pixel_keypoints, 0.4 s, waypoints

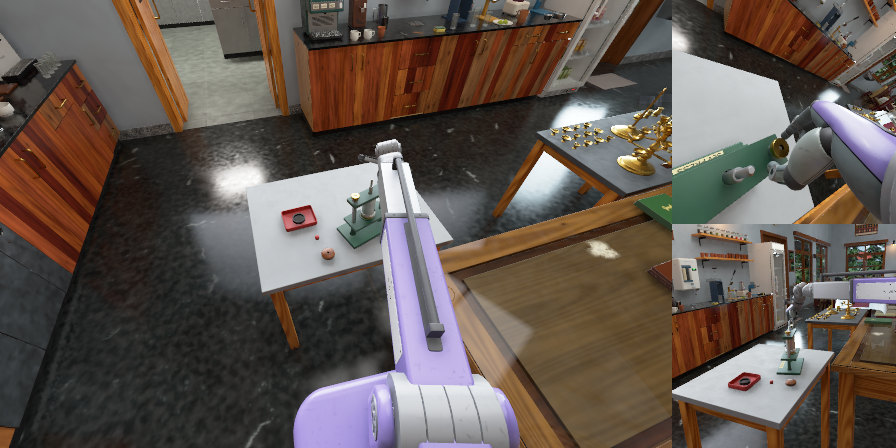R 187 -161 1051, 0 67 74, 38 -69 62, 20, tips 15 20 122, 15 75 123, 7 35 82, -9 31 77, -18 32 69. Base. Head -12 49. Camera 920, 0 -66 -75

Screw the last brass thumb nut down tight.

R552395499552441498544430502t500499500i500500500m499501504r499500500l500500501 B500500500 E502497
